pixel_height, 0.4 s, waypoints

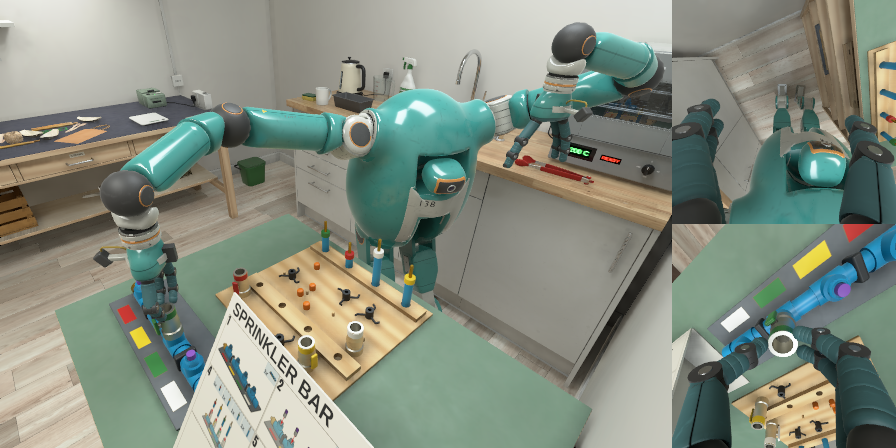R -317 497 491, 0 100 -1, -18 2 98, 27, tips 0 -25 145, 12 17 146, -12 21 146. L 460 304 775, 0 100 0, -94 0 -34, 126, tips 0 75 145, 12 -74 147, -12 -74 147. Base. Camera 635, 1 53 84, 100 -2 0

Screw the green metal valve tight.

R164304138500437500512t500497500i500511500m500505500 L534157330 B500500500
